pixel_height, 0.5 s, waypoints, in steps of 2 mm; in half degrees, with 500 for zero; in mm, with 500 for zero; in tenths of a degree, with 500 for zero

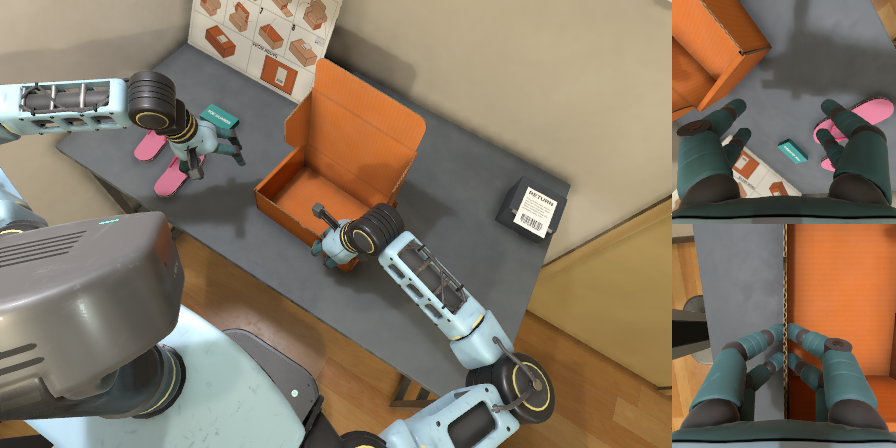R 57 742 304, -30 93 22, 58 0 81, 0, tips 19 -5 130, 19 7 130, -19 7 130, -19 -5 130. L -180 670 462, 25 95 19, -93 29 -23, 78, tips 19 47 131, 19 -47 131, -19 -47 131, -19 47 131. Base. Camera 1564, 9 90 44, 99 -11 0

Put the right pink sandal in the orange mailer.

R325246411500500500500t500525483i500462469m500463471r500536470 L166162419489579534501t500500500i500500500m500500500r500500500 B500500500
